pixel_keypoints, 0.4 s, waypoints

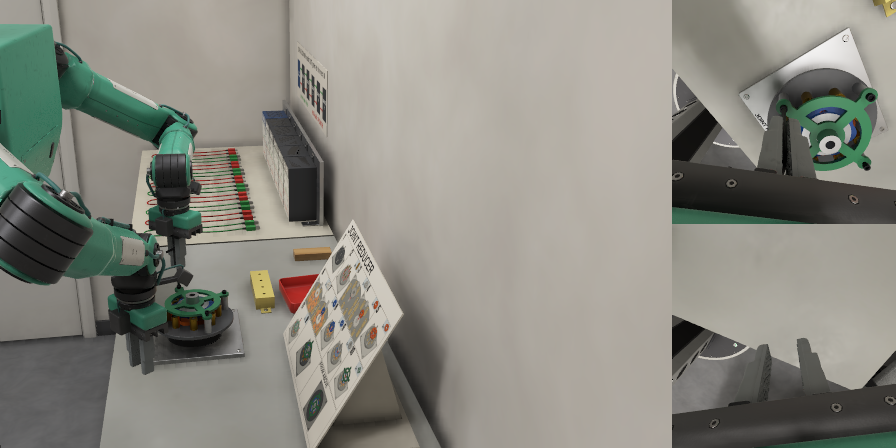R -342 243 1340, -2 93 37, 74 26 -62, 26. L -345 83 1664, -1 93 36, 87 19 -46, 5. Base. Camera 843, 1 -93 -37

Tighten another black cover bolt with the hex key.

R301614500 L339479500346558501339555499 B500500500
